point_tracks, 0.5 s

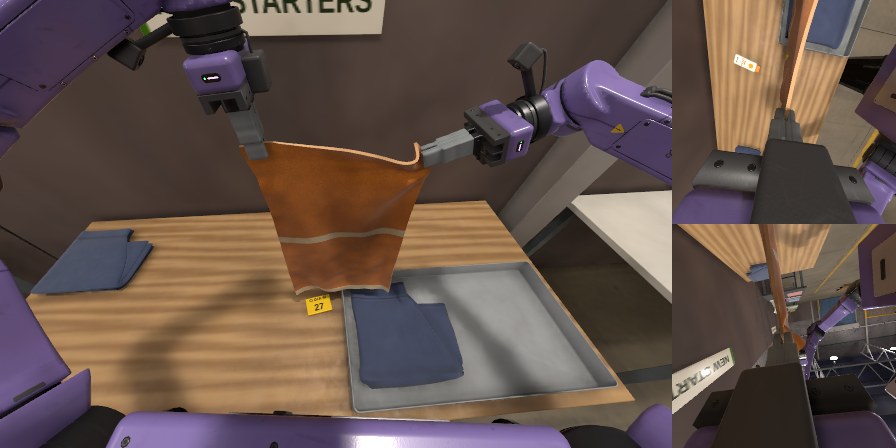R 152 -112 367, -92 29 24, 7 75 -65, 3. L -118 -113 337, 9 65 76, 7 76 -65, 3. Base. Camera 736, 0 -66 -75
0: (509.0, 125.3, 0.338)
1: (425.2, 150.9, 0.375)
2: (429.8, 158.5, 0.360)
10: (217.4, 49.5, 0.246)
11: (255.1, 152.0, 0.330)
12: (257.5, 143.8, 0.345)
base: (0.000, 0.000, 0.000)

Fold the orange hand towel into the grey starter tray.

0: (509.1, 125.2, 0.338)
1: (425.6, 151.3, 0.374)
2: (429.7, 158.0, 0.361)
10: (217.0, 49.4, 0.246)
11: (255.1, 151.4, 0.331)
12: (257.2, 144.2, 0.344)
